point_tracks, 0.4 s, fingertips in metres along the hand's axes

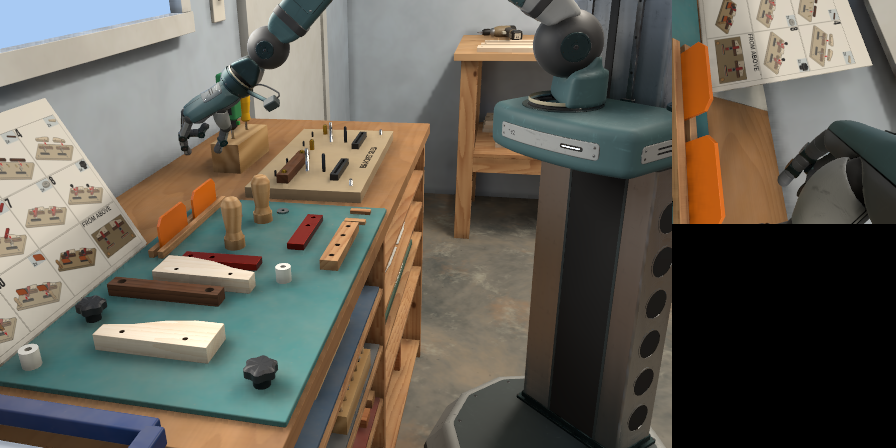R -258 -147 1258, -17 72 67, -94 10 -34, 26, tips 15 18 124, 15 75 125, 6 43 74. Base. Camera 1284, -3 -92 -39
0: (204.0, 94.3, 1.177)
1: (213.8, 146.5, 1.266)
2: (189.8, 147.9, 1.250)
3 thumb: (0.015, 0.018, 0.124)
4 index: (0.015, 0.075, 0.125)
5 middle: (0.006, 0.043, 0.074)
base: (0.000, 0.000, 0.000)

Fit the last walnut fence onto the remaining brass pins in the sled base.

0: (178.5, 113.8, 1.084)
1: (182.8, 165.0, 1.178)
2: (158.0, 168.5, 1.153)
4 index: (0.015, 0.076, 0.125)
